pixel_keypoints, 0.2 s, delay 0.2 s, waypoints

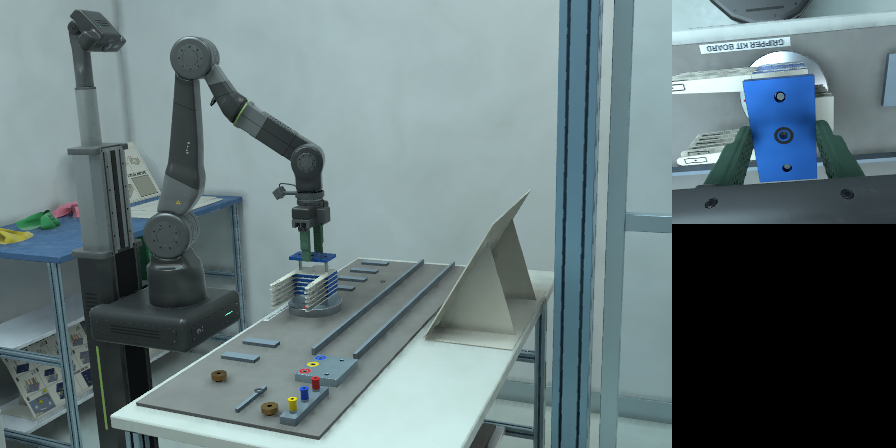R -56 70 1767, 4 98 21, 41 -21 89, 55. Base. Camera 585, -4 -98 -21

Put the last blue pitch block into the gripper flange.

R474487504469566500485553507 B500499501
